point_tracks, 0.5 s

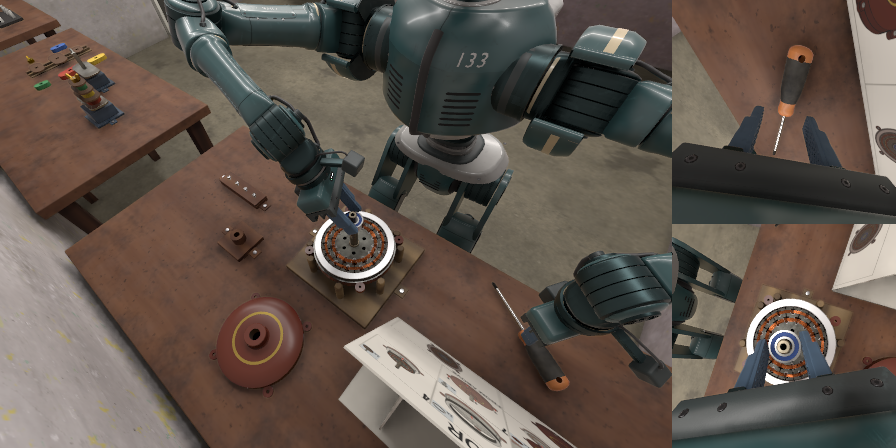R 30 -12 564, 53 54 65, -16 82 -55, 39. L 348 178 509, 19 52 83, -95 32 2, 50. Base. Camera 623, -8 -57 -82
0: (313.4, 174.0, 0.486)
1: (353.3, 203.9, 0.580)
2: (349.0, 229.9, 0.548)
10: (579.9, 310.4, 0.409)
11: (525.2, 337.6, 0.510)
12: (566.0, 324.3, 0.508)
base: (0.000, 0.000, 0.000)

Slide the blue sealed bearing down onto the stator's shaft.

0: (314.4, 177.2, 0.493)
1: (352.1, 214.7, 0.576)
2: (350.7, 223.5, 0.565)
